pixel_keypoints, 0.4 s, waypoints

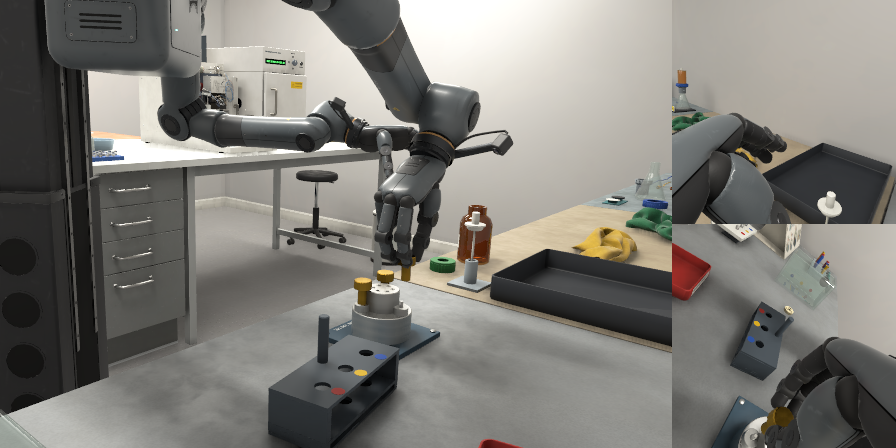R 101 41 786, -3 98 21, -69 13 -71, 16, tips 17 31 123, 25 63 124, 6 65 124, -14 42 56. L 158 -115 1131, 43 77 -47, -90 35 -25, 96, tips 17 13 122, 29 -106 123, 6 -107 125, -18 -107 121. Base. Camera 337, 4 -98 -21

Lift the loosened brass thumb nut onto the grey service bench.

R600414499602544485586544516t501509497i500495498m500494498r500500501 L550350500 B500500500
